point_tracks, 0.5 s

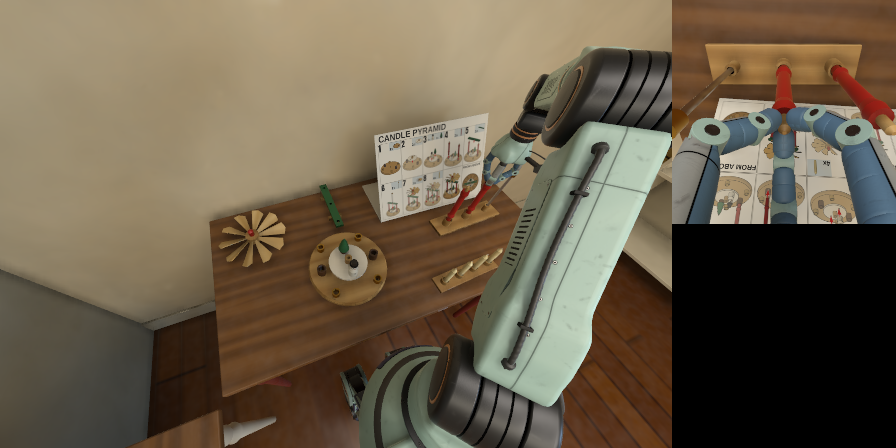R 470 -134 741, 0 58 81, -99 -11 9, 5, tips 0 -11 146, 10 5 146, -9 5 146. Base. Camera 725, 0 -58 -82
0: (513.7, 145.2, 0.644)
1: (494.7, 179.1, 0.740)
2: (486.0, 178.2, 0.742)
3: (0.000, -0.011, 0.146)
4: (0.010, 0.005, 0.146)
5: (-0.009, 0.005, 0.146)
base: (0.000, 0.000, 0.000)

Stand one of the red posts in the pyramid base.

0: (517.1, 140.3, 0.631)
1: (496.5, 175.3, 0.728)
2: (489.4, 174.7, 0.730)
3: (0.000, 0.002, 0.139)
4: (-0.006, -0.004, 0.135)
5: (0.007, -0.004, 0.135)
